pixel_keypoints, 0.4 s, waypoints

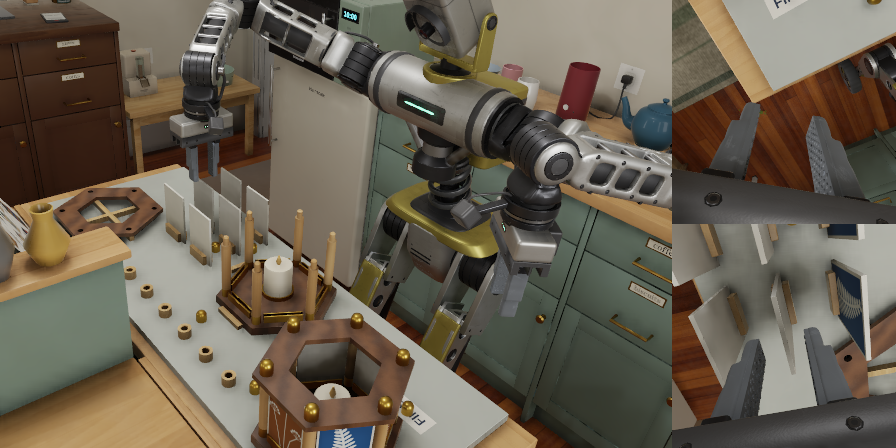R -262 -103 1261, -8 85 52, -75 29 -59, 32. L 222 95 846, -9 85 52, -2 -53 85, 38. Base. Camera 735, 8 -85 -52

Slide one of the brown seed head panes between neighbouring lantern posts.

R366368520379445519356455519 L687491500 B500500500
